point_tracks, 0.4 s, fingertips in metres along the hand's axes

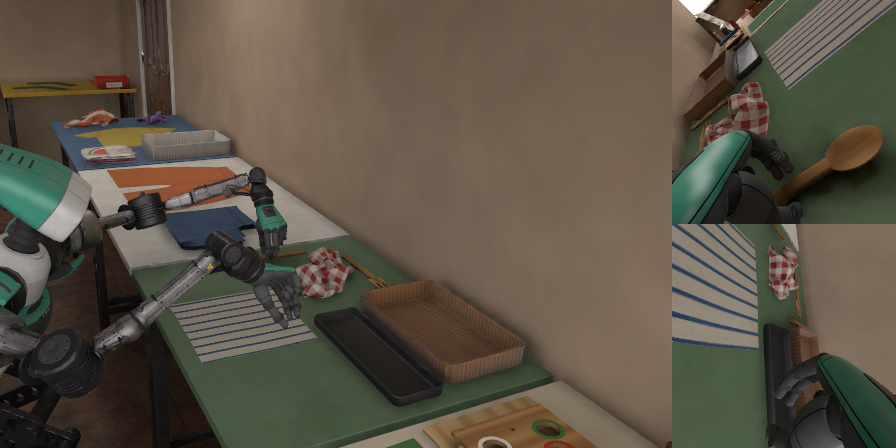R -98 189 1380, 45 88 15, 32 -31 90, 28, tips 15 25 124, 24 69 125, 6 69 125, -10 40 66, -22 39 60. L -201 83 1981, -3 94 34, -46 -31 83, 32, tips 15 -23 124, 24 -70 125, 6 -70 125, -10 -40 66, -21 -39 59. Base. Camera 768, 3 -94 -33
0: (259.4, 264.7, 1.363)
1: (282.2, 321.5, 1.359)
2: (291.3, 311.2, 1.402)
3 thumb: (0.015, 0.025, 0.124)
4 index: (0.024, 0.069, 0.125)
5 middle: (0.006, 0.069, 0.125)
6 ring: (-0.010, 0.040, 0.066)
7 little: (-0.022, 0.039, 0.060)
10: (265.7, 212.4, 1.940)
11: (262.7, 248.3, 2.002)
12: (269.4, 254.4, 1.959)
13 thumb: (0.015, -0.023, 0.124)
14 index: (0.024, -0.070, 0.125)
15 middle: (0.006, -0.070, 0.125)
16 ring: (-0.010, -0.040, 0.066)
17 little: (-0.021, -0.039, 0.059)
base: (0.000, 0.000, 0.000)

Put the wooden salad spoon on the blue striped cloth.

0: (259.4, 264.7, 1.363)
1: (282.2, 321.5, 1.359)
2: (291.3, 311.1, 1.402)
3 thumb: (0.015, 0.026, 0.124)
5 middle: (0.006, 0.068, 0.125)
6 ring: (-0.010, 0.040, 0.067)
7 little: (-0.021, 0.039, 0.060)
10: (265.8, 213.3, 1.942)
11: (262.8, 249.1, 2.003)
12: (269.5, 255.2, 1.961)
